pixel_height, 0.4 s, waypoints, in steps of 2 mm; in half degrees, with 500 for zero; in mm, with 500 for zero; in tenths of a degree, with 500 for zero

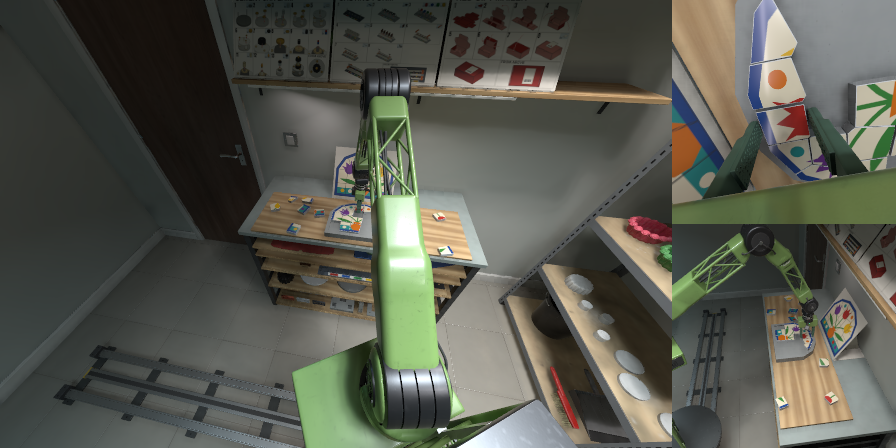R 129 809 945, 1 100 1, -17 1 -99, 61. Base. Camera 1740, 0 70 71, 100 0 0

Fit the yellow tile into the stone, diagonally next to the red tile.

R358206469500500500509 B500500500
